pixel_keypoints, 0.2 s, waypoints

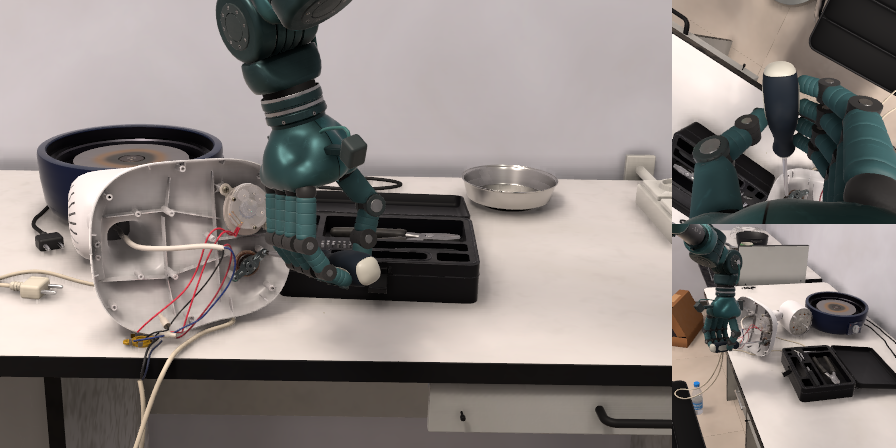R 4 35 1049, 28 93 25, -83 36 -42, 24, tips 0 -23 145, 35 19 146, 12 19 146, -12 18 146, -35 16 147. Camera 510, 2 -94 -33

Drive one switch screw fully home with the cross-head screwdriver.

R447399489512542495490566503t500527489i500488496m500486495r500489496l500490496
